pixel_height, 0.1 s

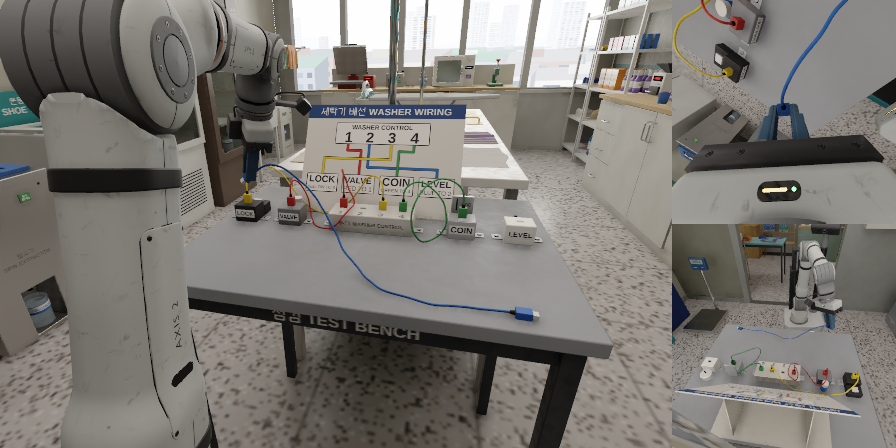R -177 192 717, -24 93 26, 35 34 -87, 17. Camera 373, -1 40 92, 100 3 0

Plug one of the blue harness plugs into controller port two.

R270167181507489486483
